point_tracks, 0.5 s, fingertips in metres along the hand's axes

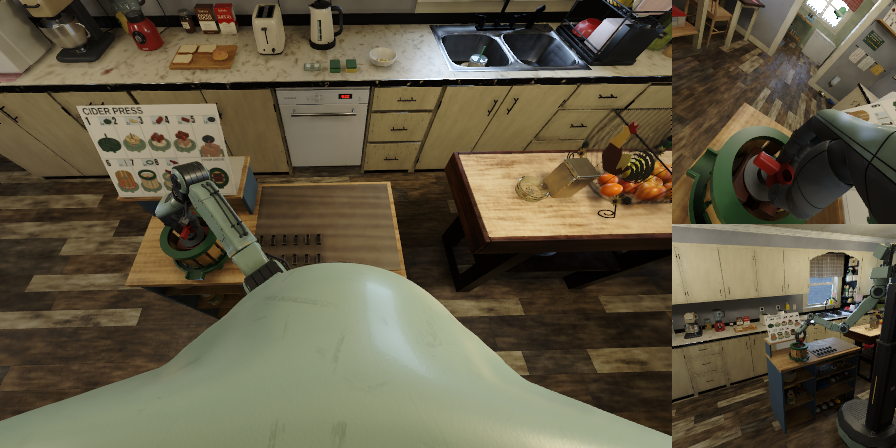R -488 6 828, 1 50 87, -100 -6 5, 24, tips 20 35 148, 27 78 150, 5 79 150, -16 73 146. Base. Camera 1743, 0 -50 -87
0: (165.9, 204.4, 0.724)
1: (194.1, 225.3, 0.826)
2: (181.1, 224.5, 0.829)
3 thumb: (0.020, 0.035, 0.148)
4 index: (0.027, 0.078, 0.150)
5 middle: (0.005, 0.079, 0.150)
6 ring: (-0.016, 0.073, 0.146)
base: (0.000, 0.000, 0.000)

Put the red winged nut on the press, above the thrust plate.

0: (158.8, 206.8, 0.730)
1: (185.4, 226.9, 0.833)
2: (176.5, 226.7, 0.834)
3 thumb: (0.022, 0.058, 0.141)
4 index: (0.027, 0.064, 0.145)
5 middle: (0.005, 0.072, 0.147)
